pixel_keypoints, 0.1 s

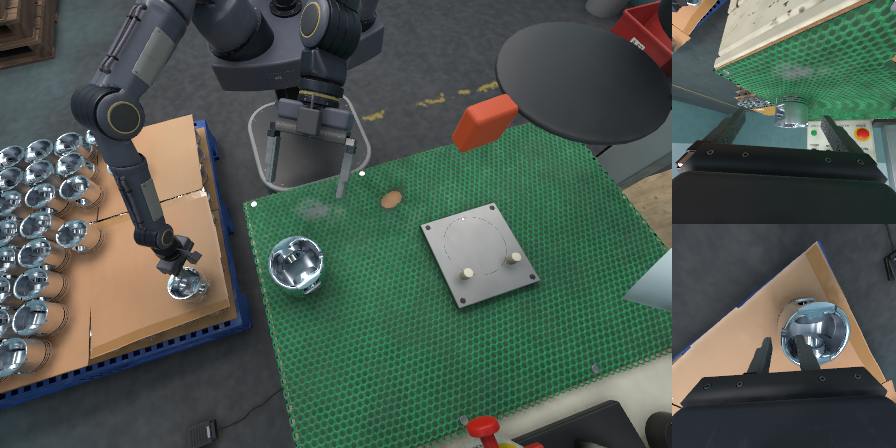R -473 141 968, -2 51 86, -22 84 -50, 34. L -51 -69 497, -19 93 30, 96 24 -12, 110. Camera 1279, -2 -39 -92

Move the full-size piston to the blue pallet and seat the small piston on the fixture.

R329533450351547456343570455 L482359480508486481432459482
